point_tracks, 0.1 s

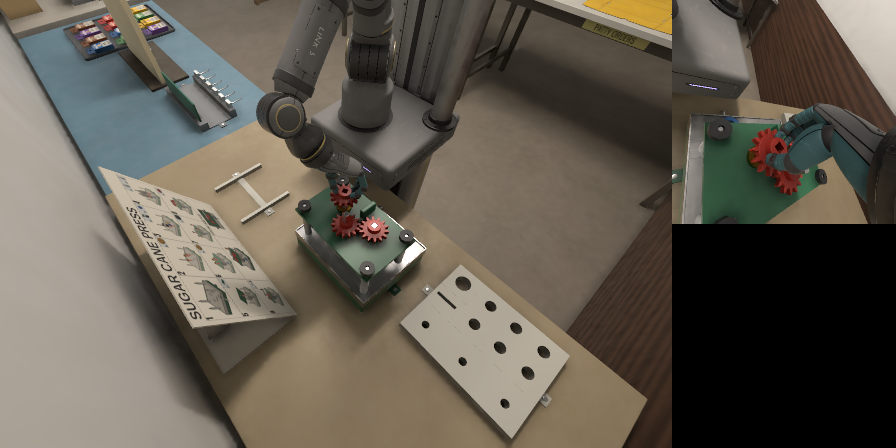R 18 -70 644, 0 55 84, 100 8 -6, 21, tips 13 21 105, 18 54 105, 4 54 105. Base. Camera 718, -1 -55 -83
0: (345.4, 145.7, 0.544)
1: (334.1, 188.6, 0.645)
2: (353.6, 190.1, 0.643)
3: (0.013, 0.021, 0.105)
4: (0.018, 0.054, 0.105)
5: (0.004, 0.054, 0.105)
base: (0.000, 0.000, 0.000)

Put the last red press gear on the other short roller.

0: (345.8, 146.4, 0.545)
1: (338.0, 189.4, 0.646)
2: (350.4, 190.4, 0.644)
3: (0.015, 0.039, 0.100)
4: (0.017, 0.043, 0.101)
5: (0.003, 0.049, 0.103)
